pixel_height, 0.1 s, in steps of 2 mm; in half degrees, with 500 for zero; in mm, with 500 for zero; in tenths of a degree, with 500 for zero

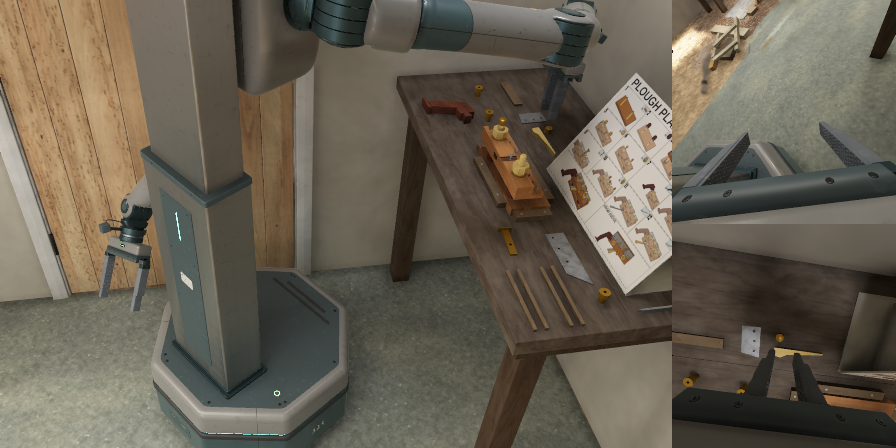R 581 966 1513, -1 100 -1, 16 0 -99, 33. L -543 1453 1263, -18 77 -61, -79 26 56, 128. Base. Camera 1845, 2 67 74, 100 -3 0

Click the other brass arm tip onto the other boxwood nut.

R551114427501500498500 L118299196 B500500500
